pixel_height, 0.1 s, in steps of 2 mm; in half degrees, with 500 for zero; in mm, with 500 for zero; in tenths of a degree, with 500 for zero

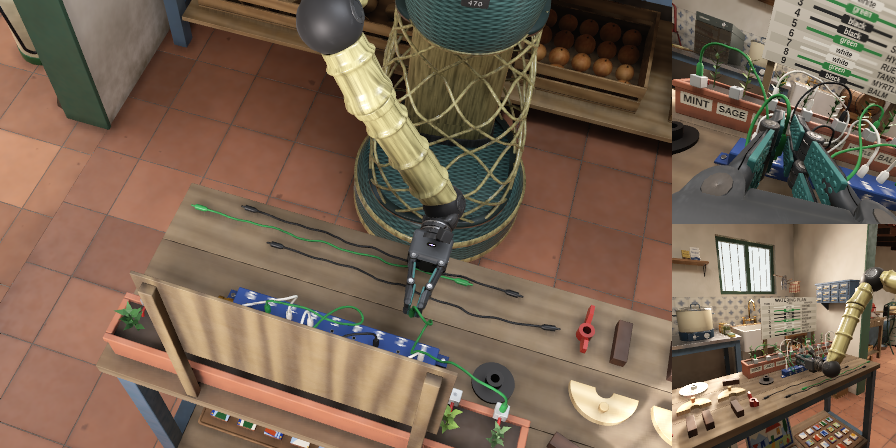R 148 1396 673, -31 6 -95, -95 -2 31, 11. Base. Camera 2308, 0 85 52, 100 0 0

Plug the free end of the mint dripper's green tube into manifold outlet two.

R407322450496501499494 B500500500
